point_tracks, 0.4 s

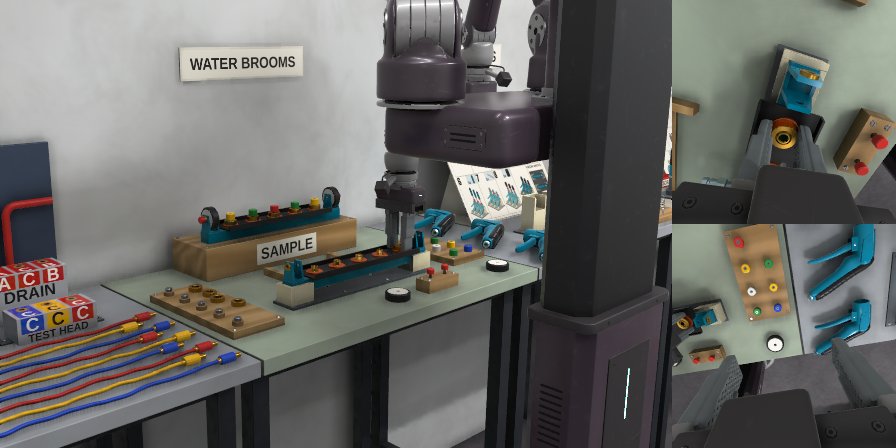R 308 -195 1818, 0 97 23, 73 -15 67, 94. L 134 40 1715, 0 97 23, 76 16 -63, 26. Base. Camera 1298, 0 -97 -23
0: (475.0, 81.4, 1.791)
1: (456.7, 137.9, 1.780)
2: (488.2, 133.8, 1.856)
10: (399.8, 185.9, 1.687)
11: (407.3, 243.6, 1.701)
12: (389.9, 240.0, 1.730)
base: (0.000, 0.000, 0.000)

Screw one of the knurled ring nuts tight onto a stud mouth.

0: (475.1, 81.3, 1.791)
1: (456.8, 137.8, 1.780)
2: (488.3, 133.7, 1.856)
10: (400.3, 185.9, 1.687)
11: (404.8, 243.6, 1.701)
12: (393.4, 240.1, 1.729)
